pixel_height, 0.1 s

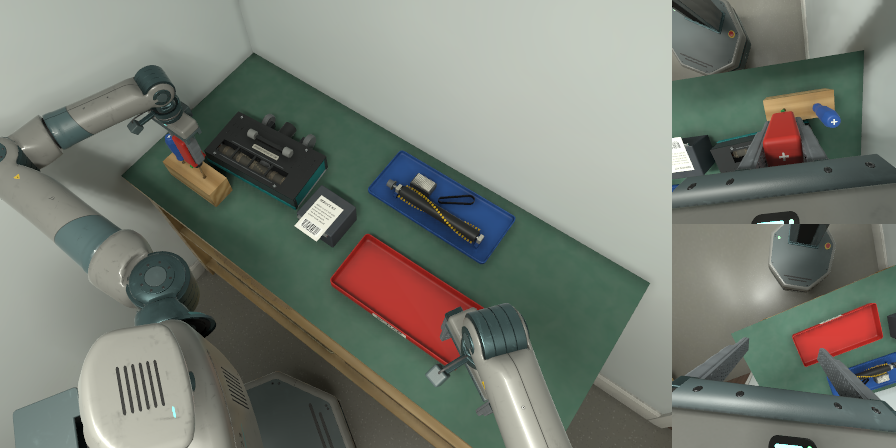R 163 957 174, 0 100 0, -36 0 93, 128. L -454 1110 767, 0 100 0, -78 0 62, 42. Base. Camera 1297, -6 89 44, 100 7 0

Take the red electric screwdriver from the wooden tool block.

R464370340500500500500 L186143230500500500490 B500500500
